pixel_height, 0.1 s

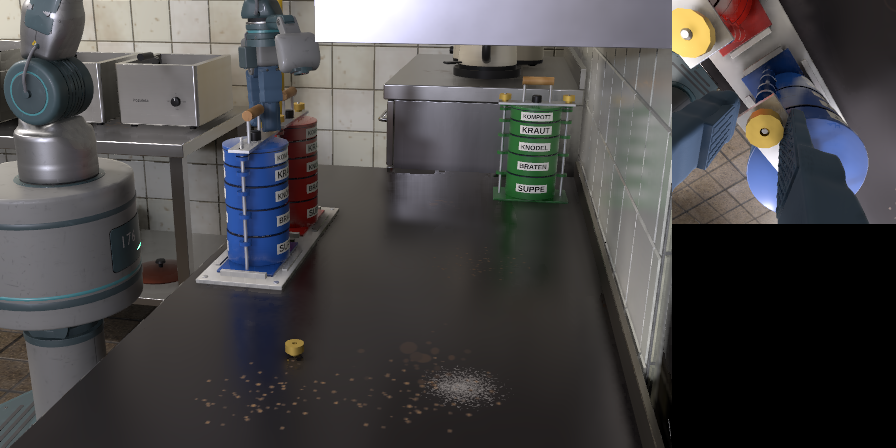R -117 267 1359, 3 100 -6, 48 -7 -88, 34. Base. Camera 505, 0 32 95, 100 0 0

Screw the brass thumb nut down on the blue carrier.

R272123238500440500506 B500500500
